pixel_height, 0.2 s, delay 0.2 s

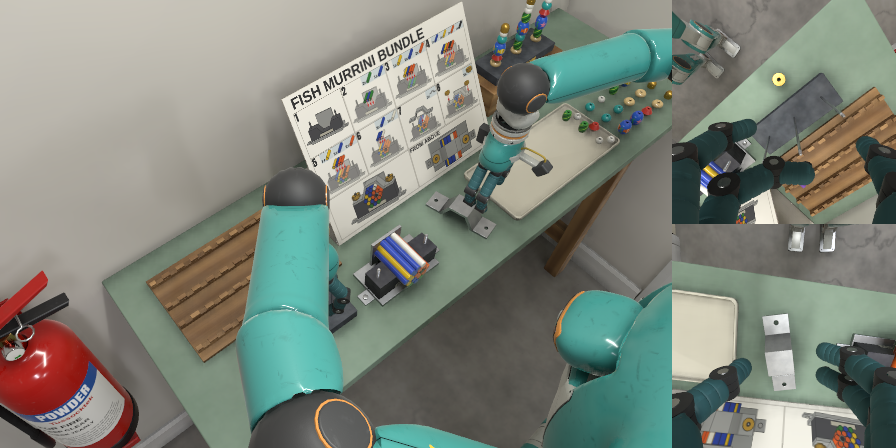R 268 812 633, 0 100 -1, -65 0 -76, 55, tips 0 -37 146, 12 35 147, -12 35 147. L -42 742 382, 1 100 0, -100 1 8, 63, tips 0 72 145, 12 -31 146, -12 15 123. Base. Camera 933, 0 82 57, 100 0 0

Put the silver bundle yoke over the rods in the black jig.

R469194068501495501501t500500500i500500500m500500500 L263342175500500500500t500500500i500500500m500500500 B500500500
